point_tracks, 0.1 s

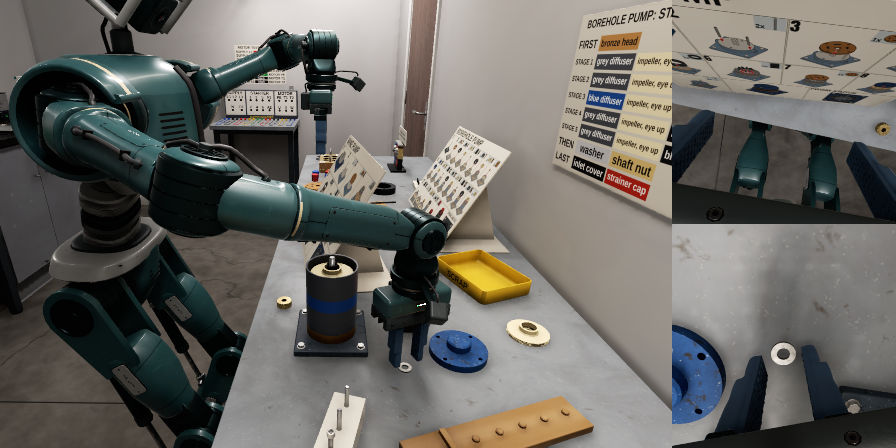R 111 207 646, -2 93 37, -92 13 -38, 30. L -34 -186 946, -1 93 37, 1 37 -93, 110. Base. Camera 457, 1 -93 -37
0: (412.0, 287.4, 0.602)
1: (418.4, 349.6, 0.656)
2: (391.4, 357.4, 0.637)
10: (320.5, 88.4, 0.901)
11: (319.7, 148.4, 0.885)
12: (321.2, 137.9, 1.006)
base: (0.000, 0.000, 0.000)

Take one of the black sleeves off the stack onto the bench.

0: (413.1, 256.1, 0.586)
1: (418.8, 322.6, 0.639)
2: (392.8, 329.4, 0.621)
10: (320.3, 88.3, 0.901)
11: (319.5, 148.2, 0.885)
12: (321.1, 137.7, 1.006)
